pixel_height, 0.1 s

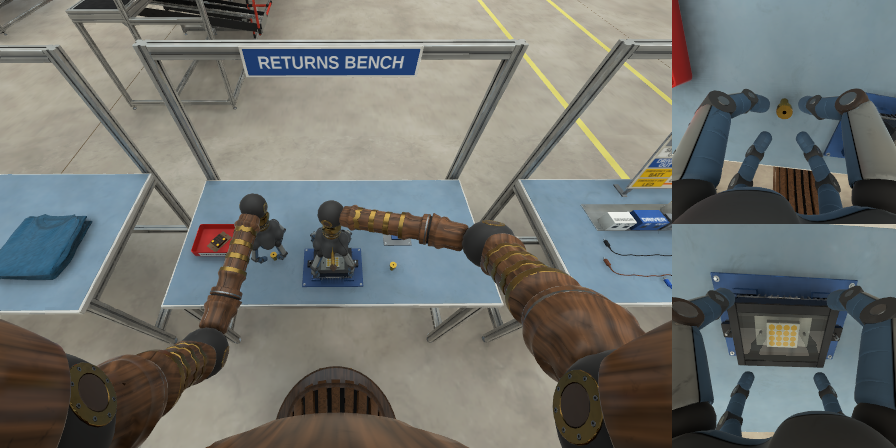R -14 936 481, 0 100 1, -75 -1 67, 162, tips 0 -94 180, 87 -3 179, -3 88 179, -86 2 180. L -254 950 519, 0 100 0, 57 0 82, 60, tips 0 40 179, 40 0 179, 0 -40 179, -40 0 179. Base. Camera 1026, 0 83 56, 100 0 0

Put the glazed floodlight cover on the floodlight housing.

R339254108500484500501t500504499i498503499m503499499r501498499 L271249076500500500501t500500500i500500500m500500500r500500500 B500500500
